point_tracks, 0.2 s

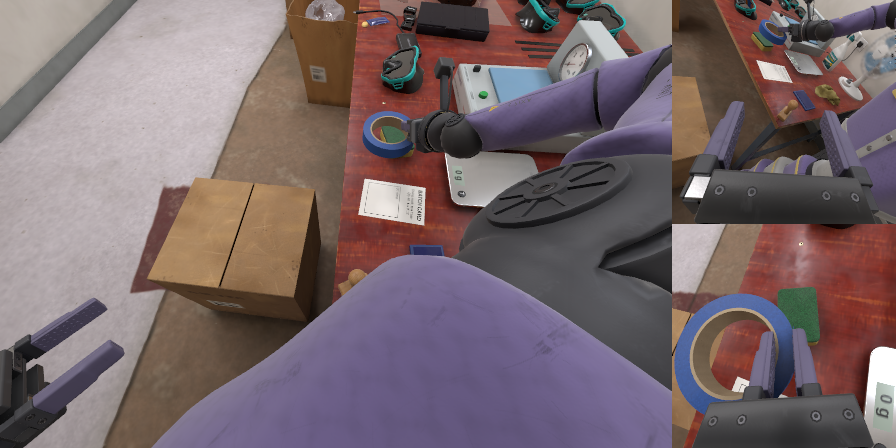R 159 -209 555, -19 -43 88, 97 -20 11, 15. L -225 101 246, 65 -59 49, 73 29 -62, 68. Camera 1266, 0 -48 -88
0: (441.4, 130.9, 0.449)
1: (402.5, 125.2, 0.553)
2: (418.3, 122.5, 0.557)
10: (-90.3, 464.6, 0.187)
11: (103.0, 360.7, 0.219)
12: (87.0, 308.4, 0.273)

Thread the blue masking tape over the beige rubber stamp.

0: (444.3, 140.9, 0.437)
1: (400.4, 135.2, 0.539)
2: (408.9, 132.5, 0.542)
10: (-90.5, 464.5, 0.187)
11: (102.9, 360.5, 0.219)
12: (86.7, 308.2, 0.273)
